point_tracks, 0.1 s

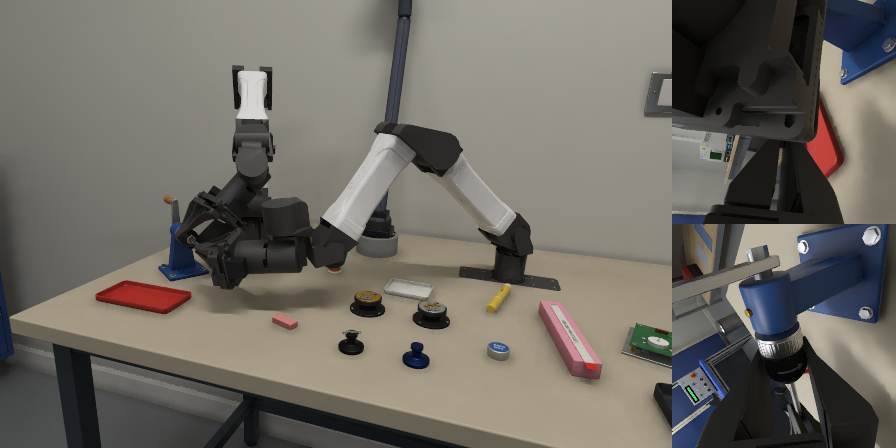R -291 28 876, -59 77 -25, 53 60 59, 34. L -244 44 815, -99 4 16, 10 93 36, 5. Camera 1148, 3 -96 -26
0: (225.7, 191.4, 0.906)
1: (175.3, 229.2, 0.860)
2: (195.5, 245.4, 0.892)
10: (263.9, 245.1, 0.795)
11: (201.9, 253.6, 0.819)
12: (199.0, 241.2, 0.810)

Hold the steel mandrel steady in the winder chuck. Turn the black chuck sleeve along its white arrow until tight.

0: (230.2, 196.3, 0.914)
1: (178.2, 229.6, 0.863)
2: (192.5, 244.8, 0.888)
10: (263.9, 245.1, 0.795)
11: (201.7, 252.6, 0.819)
12: (199.3, 242.3, 0.811)
